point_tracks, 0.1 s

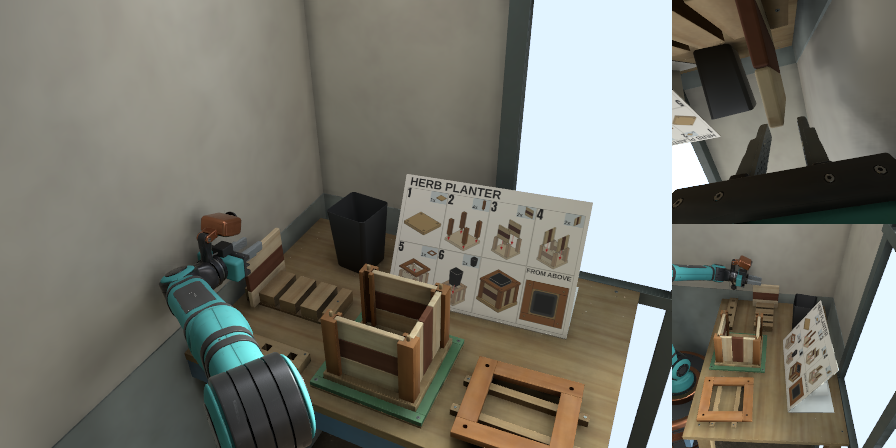R -202 49 1409, 49 -39 78, -87 -20 44, 34. Camera 958, -8 -84 -54
0: (216.0, 266.8, 1.315)
1: (258.2, 246.5, 1.397)
2: (239.8, 241.6, 1.420)

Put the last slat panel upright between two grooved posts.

0: (220.6, 276.9, 1.337)
1: (262.0, 256.4, 1.419)
2: (243.7, 251.4, 1.443)
